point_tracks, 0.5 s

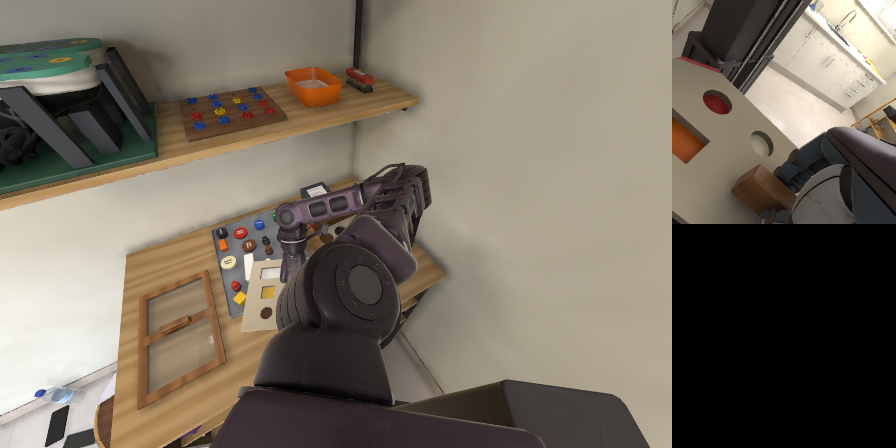R -88 166 601, 0 66 75, 4 75 -66, 11, tips 13 26 104, 20 49 106, 6 50 105, -9 36 47, -19 35 42. Base. Head -83 49. Camera 754, 0 -66 -75
0: (296.2, 261.2, 0.511)
1: (302.4, 279.5, 0.612)
2: (301.8, 290.2, 0.591)
3: (0.013, 0.026, 0.104)
4: (0.020, 0.049, 0.106)
5: (0.006, 0.050, 0.105)
6: (-0.009, 0.036, 0.047)
7: (-0.019, 0.035, 0.042)
base: (0.000, 0.000, 0.000)
head: (-1.448, 0.849)

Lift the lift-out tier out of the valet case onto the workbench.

0: (285.2, 278.4, 0.494)
1: (291.9, 297.0, 0.589)
2: (294.1, 303.9, 0.577)
3: (0.016, 0.046, 0.097)
4: (0.017, 0.037, 0.101)
5: (0.004, 0.043, 0.101)
7: (-0.018, 0.035, 0.042)
